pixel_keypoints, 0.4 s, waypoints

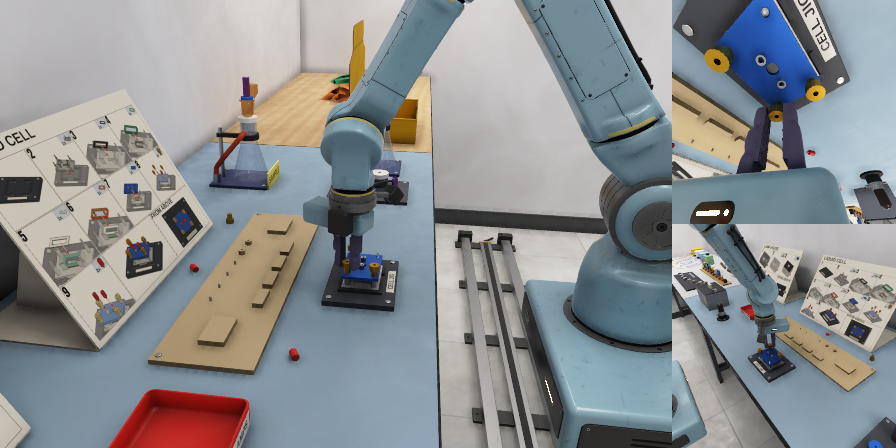R 24 56 869, 0 92 40, 84 22 -50, 15. Base. Camera 459, 1 -92 -40

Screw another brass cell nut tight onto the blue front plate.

R511445498510550501511561494 B500500500
